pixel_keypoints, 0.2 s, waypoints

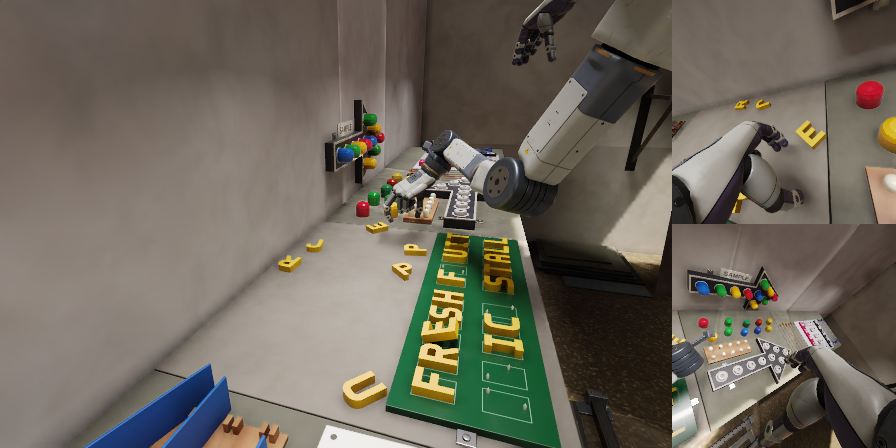R 487 -408 931, 3 94 35, -25 -33 91, 96, tips 15 -12 123, 21 106 124, 4 106 125, -13 107 122, -28 104 102. L 193 -25 1072, 0 87 49, 98 -10 17, 66, tips 15 -6 124, 23 -87 125, 6 -88 125, -10 -40 66, -21 -39 59. Base. Camera 413, -3 -94 -34

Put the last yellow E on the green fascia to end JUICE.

R702170500713249500679255500 L555428521565480530536488516t500500500i500500500m500500500r500500500l500500500 B500500500
